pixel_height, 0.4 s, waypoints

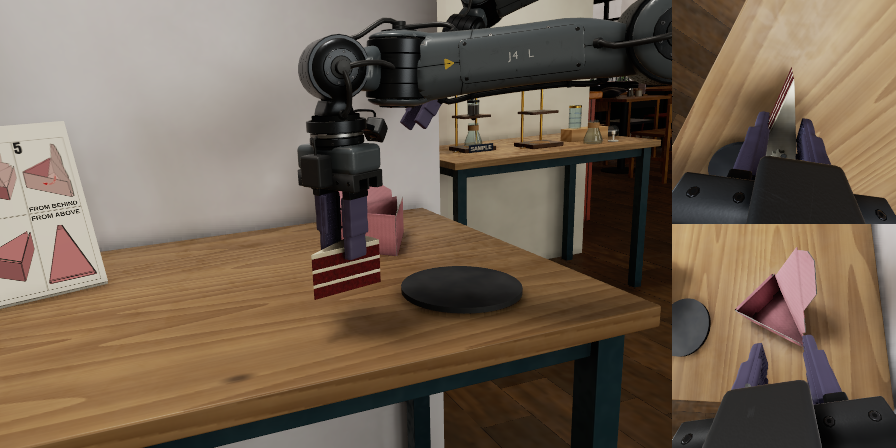R 150 85 1130, -53 77 -35, -45 9 89, 39. L -3 195 672, 0 100 0, -70 0 72, 31. Base. Camera 306, -1 24 97, 100 6 0

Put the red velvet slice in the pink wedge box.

R415120220 L349214134500552500498 B500500500
